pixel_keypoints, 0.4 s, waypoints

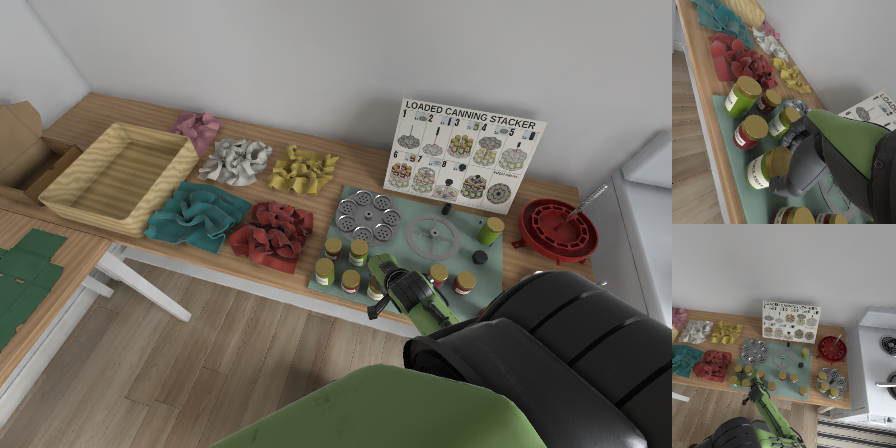R 114 152 807, 11 50 86, -35 -79 50, 42, tips 15 18 124, 24 75 125, 6 75 125, -10 41 60. Base. Head -25 57. Camera 853, 0 -54 -84

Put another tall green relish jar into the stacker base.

R545549461548591470540566462t501517497i499490498m500491498r500502497 B500500500
